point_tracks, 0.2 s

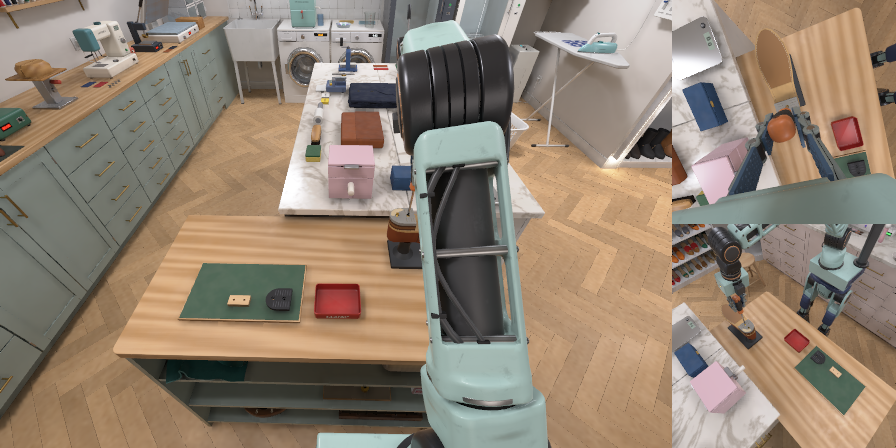R 207 -131 757, 20 67 71, -8 73 -67, 31. Base. Camera 765, 0 -72 -69
0: (415.4, 129.6, 0.672)
1: (414.7, 165.7, 0.774)
2: (416.8, 178.1, 0.740)
base: (0.000, 0.000, 0.000)

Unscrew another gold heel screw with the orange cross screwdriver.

0: (416.0, 133.2, 0.673)
1: (414.5, 171.3, 0.768)
2: (416.9, 176.2, 0.755)
